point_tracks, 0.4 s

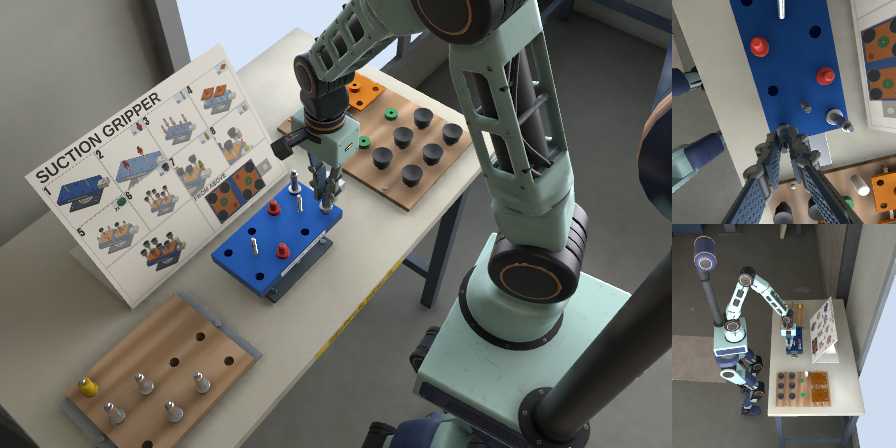R -18 -56 1080, -1 58 82, -78 -52 36, 12. Base. Camera 1794, 0 -57 -82
0: (324.1, 145.6, 0.982)
1: (331.7, 196.0, 1.074)
2: (317.8, 187.0, 1.086)
base: (0.000, 0.000, 0.000)

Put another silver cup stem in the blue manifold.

0: (324.3, 149.9, 0.989)
1: (329.1, 197.8, 1.084)
2: (320.5, 192.2, 1.091)
